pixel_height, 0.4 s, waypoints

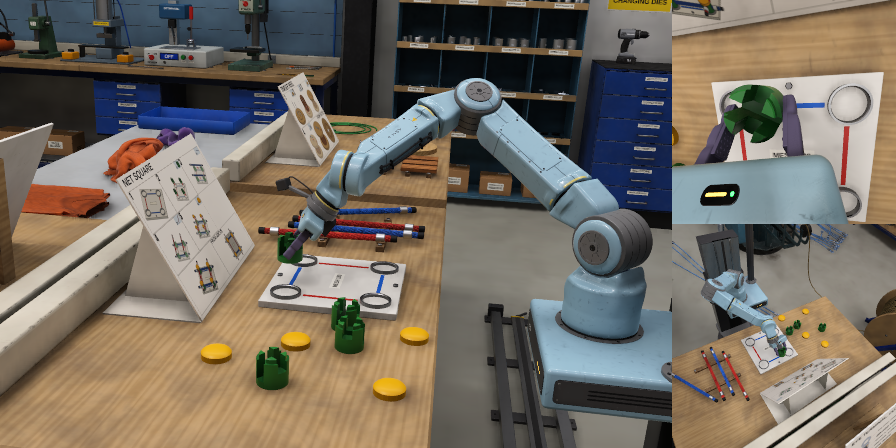R -72 527 1470, -59 81 2, 3 0 100, 51. Camera 616, 1 31 95, 100 -4 0

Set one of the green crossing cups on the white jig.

R302230089500458500491
